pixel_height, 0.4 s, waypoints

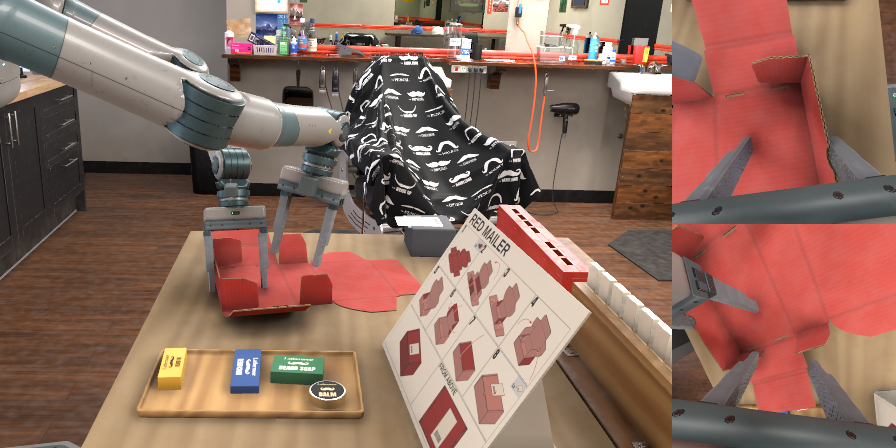R -64 476 1271, -22 96 -17, 94 16 -31, 80. L -190 576 1340, 10 92 -37, -97 0 -24, 99. Base. Camera 594, 1 31 95, 100 -3 0

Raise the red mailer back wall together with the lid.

R314267084524442488516 L237288006500501504501 B500500500
